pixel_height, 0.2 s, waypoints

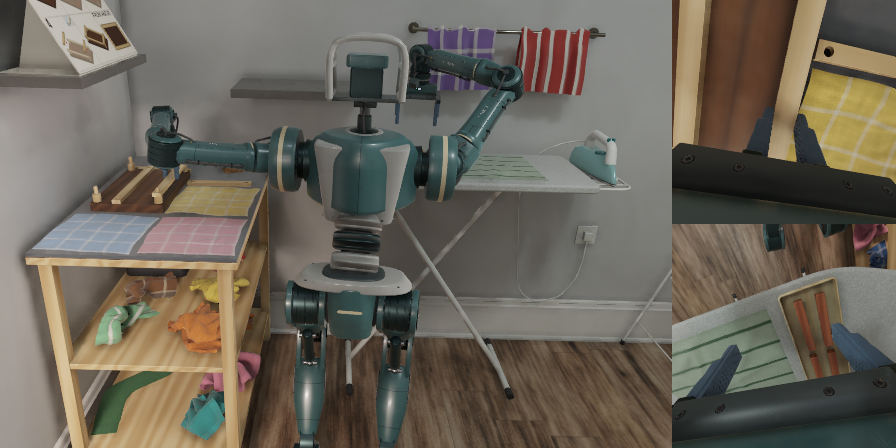R 271 409 1857, 0 100 0, -99 0 10, 110. L -518 594 1797, -1 97 24, 100 2 0, 25. Base. Camera 660, 1 39 92, 100 -3 0

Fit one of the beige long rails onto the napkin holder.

R414120251500500500500 L171178049498500499486 B501501500
